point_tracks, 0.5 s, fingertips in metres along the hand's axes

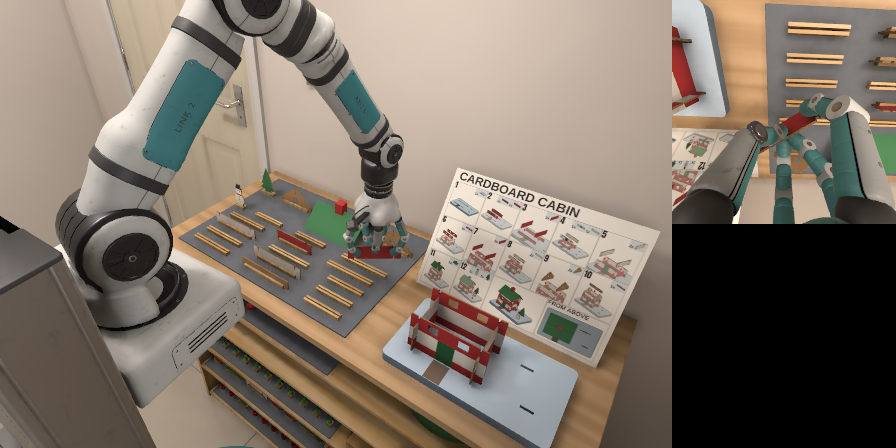R 90 52 1011, 0 81 59, -1 -59 81, 2, tips 0 -6 145, 41 -13 147, 6 8 146, -7 8 146, -41 -13 147. Base. Camera 1577, -1 -81 -59
0: (376.6, 202.2, 0.940)
1: (374.3, 248.6, 1.002)
2: (373.5, 242.6, 1.020)
3 thumb: (0.000, -0.006, 0.145)
4 index: (0.041, -0.013, 0.147)
5 middle: (0.006, 0.008, 0.146)
6 ring: (-0.007, 0.008, 0.146)
7 little: (-0.041, -0.013, 0.147)
base: (0.000, 0.000, 0.000)

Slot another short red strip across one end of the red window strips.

0: (422.2, 217.2, 0.851)
1: (418.5, 266.8, 0.914)
2: (413.9, 260.9, 0.929)
3 thumb: (0.000, 0.003, 0.139)
4 index: (0.040, -0.013, 0.147)
5 middle: (0.000, 0.003, 0.142)
6 ring: (-0.002, 0.002, 0.141)
7 little: (-0.040, -0.013, 0.147)
